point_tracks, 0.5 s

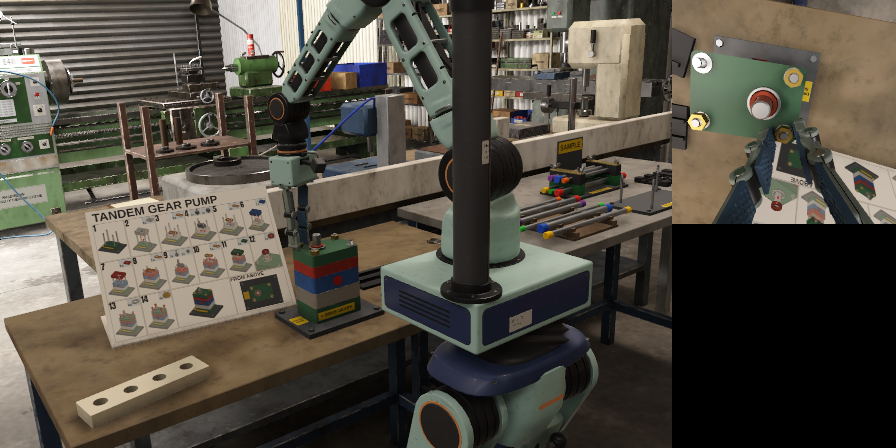R -81 27 1438, 6 96 27, -52 26 -81, 24. Base. Camera 608, -5 -96 -27
0: (293.7, 181.7, 1.405)
1: (303.4, 232.7, 1.456)
2: (292.1, 238.3, 1.420)
base: (0.000, 0.000, 0.000)

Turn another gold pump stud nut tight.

0: (293.8, 181.6, 1.405)
1: (304.4, 234.0, 1.446)
2: (291.1, 236.9, 1.430)
